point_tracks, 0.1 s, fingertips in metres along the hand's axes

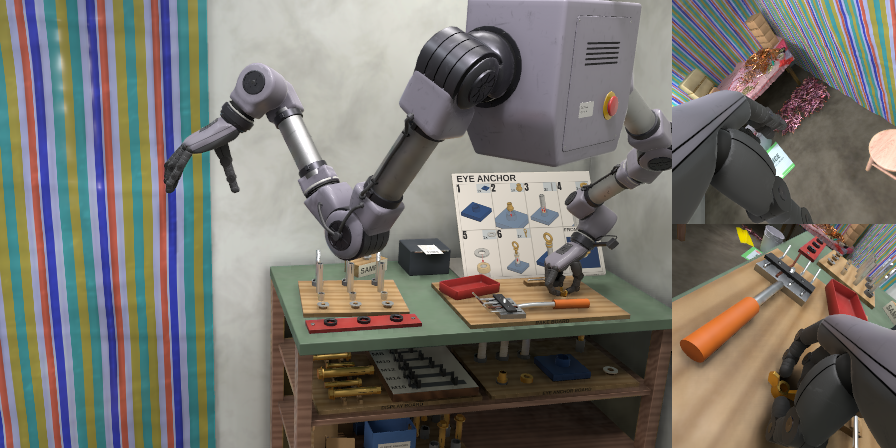R 591 186 1903, 0 98 20, -97 5 -25, 10, tips 16 29 108, 22 64 110, 5 43 74, -11 40 66, -27 38 59. L -252 -74 1384, -7 95 31, 100 4 8, 96, tips 15 12 123, 26 -105 124, 5 -106 125, -16 -106 122, -40 -102 103. Base. Camera 704, 3 -96 -28
0: (563.7, 249.6, 1.879)
1: (566.0, 293.7, 1.907)
2: (555.7, 294.6, 1.899)
3 thumb: (0.016, 0.029, 0.108)
4 index: (0.022, 0.064, 0.110)
5 middle: (0.005, 0.043, 0.074)
6 ring: (-0.011, 0.040, 0.066)
7 little: (-0.027, 0.038, 0.059)
10: (203.2, 121.9, 1.347)
11: (233.2, 185.8, 1.389)
12: (171.6, 182.9, 1.379)
13 thumb: (0.015, 0.012, 0.123)
14 index: (0.026, -0.105, 0.124)
15 middle: (0.005, -0.106, 0.125)
16 ring: (-0.016, -0.106, 0.122)
17 little: (-0.040, -0.102, 0.103)
base: (0.000, 0.000, 0.000)

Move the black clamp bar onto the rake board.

0: (563.9, 246.4, 1.877)
1: (566.3, 290.5, 1.905)
2: (555.9, 291.4, 1.897)
3 thumb: (0.016, 0.028, 0.108)
4 index: (0.022, 0.065, 0.110)
10: (203.1, 121.8, 1.347)
11: (233.2, 185.7, 1.389)
12: (171.6, 182.8, 1.379)
